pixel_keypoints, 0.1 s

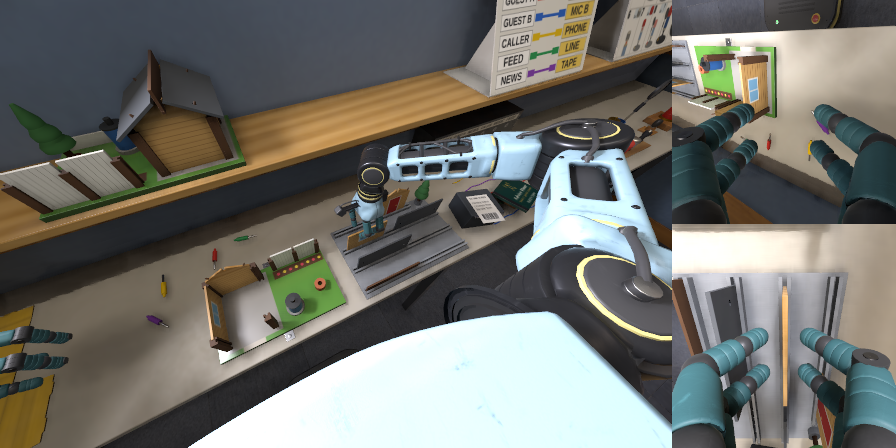R 80 8 645, 0 58 81, -44 -73 52, 26, tips 19 -21 131, 19 21 131, -19 21 131, -19 -21 131. L -456 214 350, 45 33 83, -78 60 18, 49, tips 18 33 131, 19 -33 131, -19 -33 131, -19 33 131. Base. Head -26 54. Camera 1412, 0 -58 -81

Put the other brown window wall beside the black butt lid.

R531464516530512517523498510t500504500i500496500m500494500r500505500 L097732499197719501222685498t500500500i500500500r500500500 B500500500
